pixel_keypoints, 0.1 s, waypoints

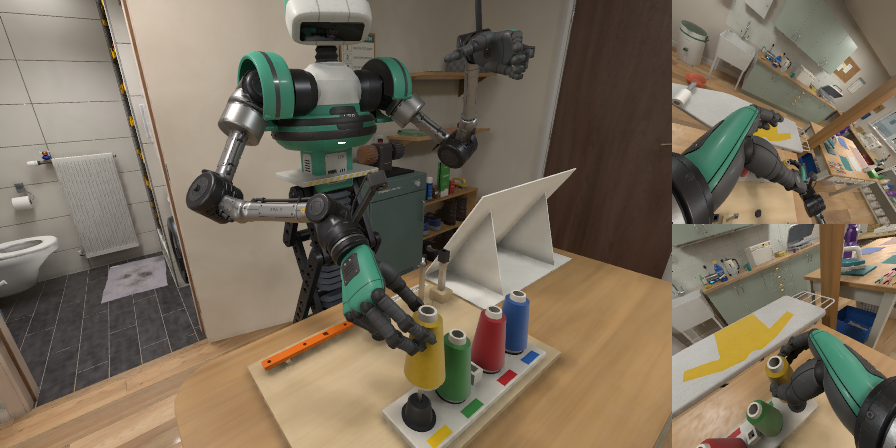R 113 135 417, 76 65 -1, -31 34 -89, 35, tips 15 20 124, 24 70 126, 7 71 125, -10 42 56, -22 42 51. L 258 -298 560, -68 54 -51, -70 -26 66, 96, tips 15 12 123, 21 -106 124, 4 -106 125, -13 -107 122, -28 -104 102. Base. Camera 464, -5 -93 -36

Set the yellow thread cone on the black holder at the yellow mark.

R515567503585641489583671519t502518496i499491498m499492498r500499501l500500500 L671223500613251500679242500 B500500500
